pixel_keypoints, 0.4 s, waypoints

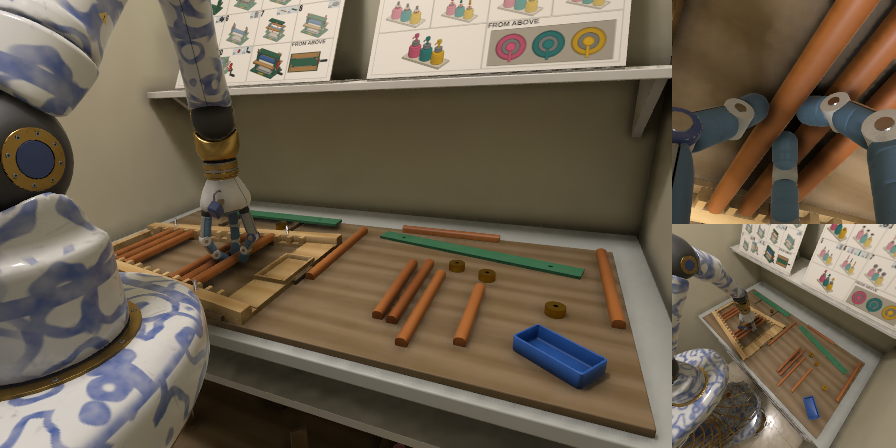R -193 55 823, 6 94 34, -90 -10 43, 20, tips 0 -20 147, 15 9 145, -14 9 145. Base. Camera 1147, -5 -94 -32

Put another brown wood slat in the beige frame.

R389447498407541496388536500t500498500i503502500m498501500 B500500500
